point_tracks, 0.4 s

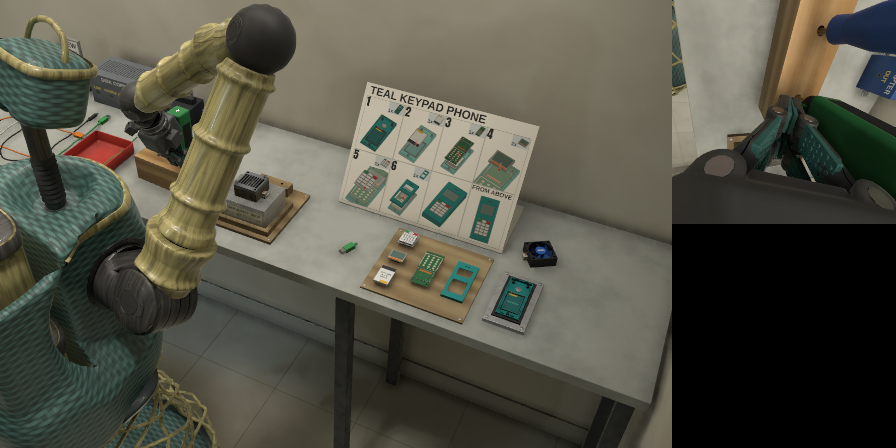R -378 -153 1822, 20 49 85, 49 -80 35, 0. Base. Camera 1192, 1 -76 -65
0: (158.6, 130.4, 1.720)
1: (175.9, 163.0, 1.819)
2: (180.5, 156.6, 1.826)
base: (0.000, 0.000, 0.000)

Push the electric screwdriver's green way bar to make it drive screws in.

0: (152.5, 132.7, 1.704)
1: (170.4, 165.4, 1.803)
2: (175.1, 158.9, 1.810)
